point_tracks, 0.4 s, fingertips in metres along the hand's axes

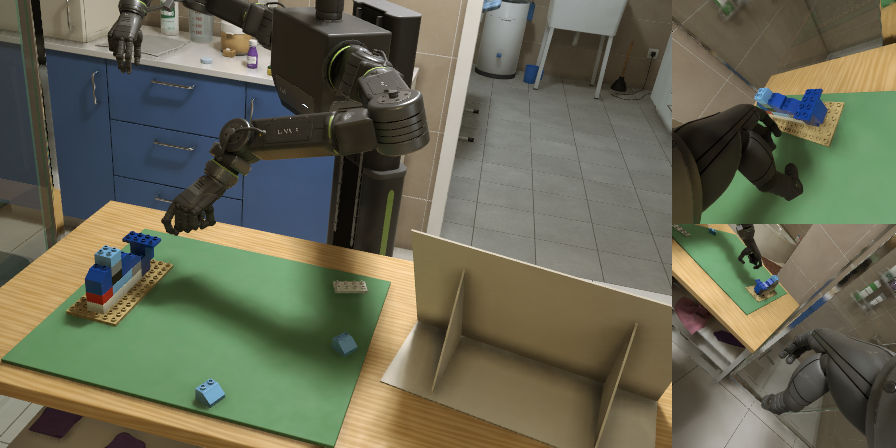R -484 -377 1615, -9 88 47, -12 46 -88, 53, tips 13 6 104, 20 72 106, 6 72 105, -8 34 55, -18 33 50. L -275 17 1277, -14 87 47, 76 -21 61, 27, tips 13 -12 90, 13 -66 92, 5 -37 62, -8 -34 55, -18 -33 48. Base. Camera 742, 9 -88 -47
0: (128.0, 12.1, 1.559)
1: (136.4, 60.1, 1.648)
2: (124.4, 67.9, 1.583)
3 thumb: (0.013, 0.006, 0.104)
4 index: (0.020, 0.072, 0.106)
5 middle: (0.006, 0.072, 0.105)
6 ring: (-0.008, 0.034, 0.055)
7 little: (-0.018, 0.033, 0.050)
10: (190.7, 173.9, 1.220)
11: (199.2, 229.2, 1.291)
12: (176.8, 234.6, 1.263)
13 thumb: (0.013, -0.012, 0.090)
14 index: (0.013, -0.066, 0.092)
15 middle: (0.005, -0.037, 0.062)
16 ring: (-0.008, -0.034, 0.055)
17 little: (-0.018, -0.033, 0.048)
base: (0.000, 0.000, 0.000)

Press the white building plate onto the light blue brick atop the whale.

7 little: (-0.017, 0.033, 0.050)
10: (241.3, 185.2, 1.228)
11: (250.3, 242.7, 1.289)
12: (225.5, 241.1, 1.283)
16 ring: (-0.009, -0.033, 0.055)
17 little: (-0.018, -0.033, 0.050)
